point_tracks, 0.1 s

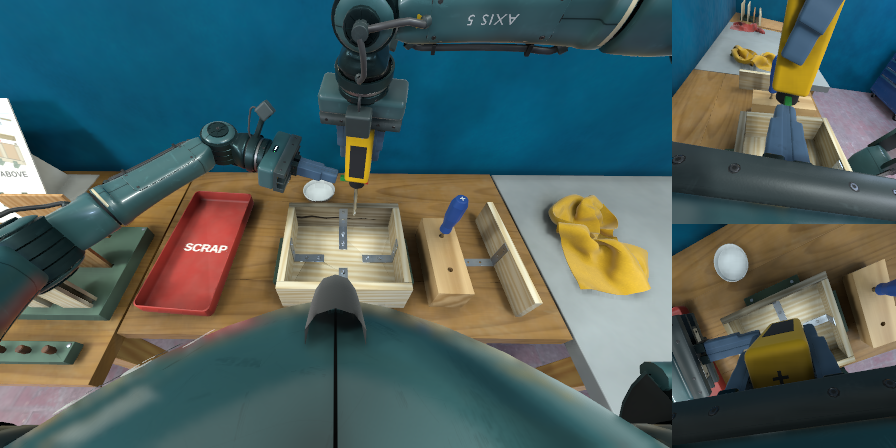R 40 -124 447, 4 41 91, 98 16 -12, 42. L -9 -91 499, 96 27 5, -19 78 -60, 0. Base. Head 0 52. Camera 1343, 0 -62 -79
0: (362.5, 86.3, 0.337)
1: (340.8, 146.9, 0.450)
2: (377.4, 151.5, 0.443)
10: (267.4, 156.2, 0.493)
11: (328.9, 177.8, 0.493)
12: (331.0, 170.7, 0.505)
base: (0.000, 0.000, 0.000)
head: (-0.001, 0.908)

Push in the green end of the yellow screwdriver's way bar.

0: (362.5, 85.7, 0.337)
1: (343.7, 146.9, 0.449)
2: (374.4, 150.7, 0.443)
10: (271.0, 156.9, 0.492)
11: (332.6, 178.6, 0.492)
12: (334.7, 171.4, 0.504)
